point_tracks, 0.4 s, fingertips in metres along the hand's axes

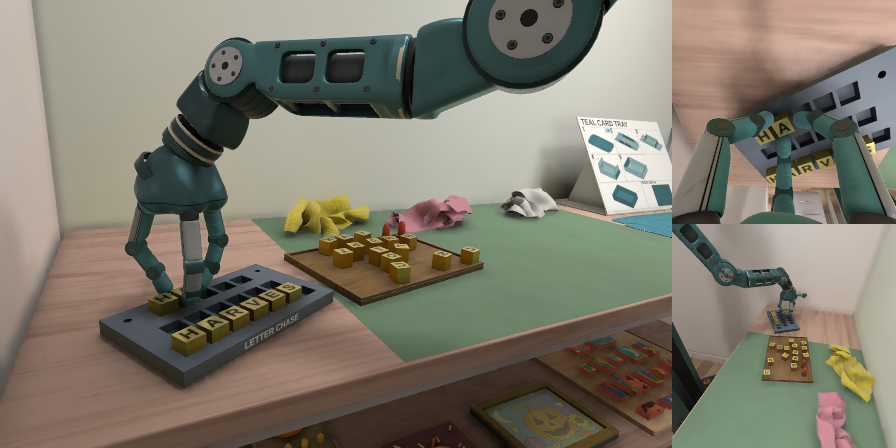R -177 70 495, -6 96 27, 100 6 0, 29, tips 0 -23 153, 19 11 152, -21 12 153. Camera 248, 6 -96 -26
0: (180.3, 181.9, 0.463)
1: (163.4, 281.7, 0.495)
2: (205.3, 284.3, 0.495)
3 thumb: (0.000, -0.023, 0.153)
4 index: (0.019, 0.011, 0.152)
5 middle: (-0.021, 0.012, 0.153)

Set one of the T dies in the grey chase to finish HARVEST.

0: (215.8, 144.9, 0.482)
1: (196.0, 244.3, 0.511)
2: (239.4, 245.2, 0.516)
3 thumb: (0.000, -0.024, 0.153)
4 index: (0.020, 0.012, 0.152)
